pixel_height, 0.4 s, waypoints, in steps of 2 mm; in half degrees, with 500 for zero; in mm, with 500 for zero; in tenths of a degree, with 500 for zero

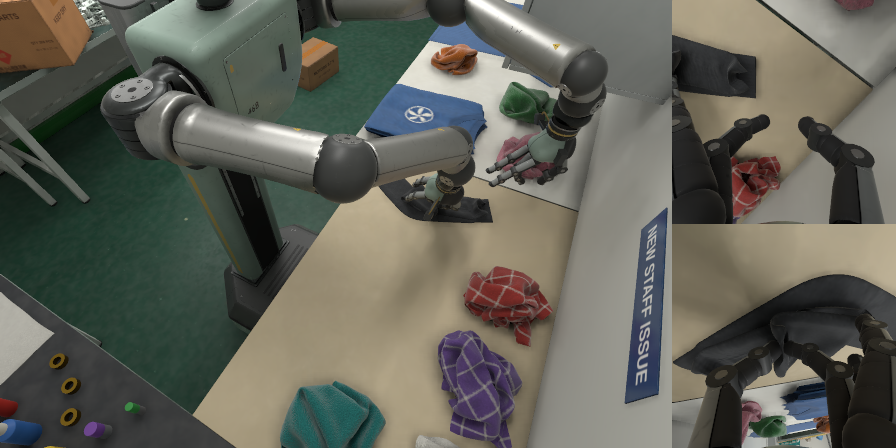R 245 772 621, 7 93 35, -86 -12 49, 0, tips 0 -11 143, 23 78 145, 0 7 144, -23 78 145. L 452 668 603, 0 100 1, 100 0 -4, 29, tips 0 24 145, 23 -100 132, 0 -23 147, -23 -102 129. Base. Camera 1592, -4 81 59, 100 4 0

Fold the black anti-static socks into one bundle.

R437203408500500500500t500521489i500500500m500473484r500500500 L531179461500500500501t500501499i500496497m500499500r500499500 B500500500
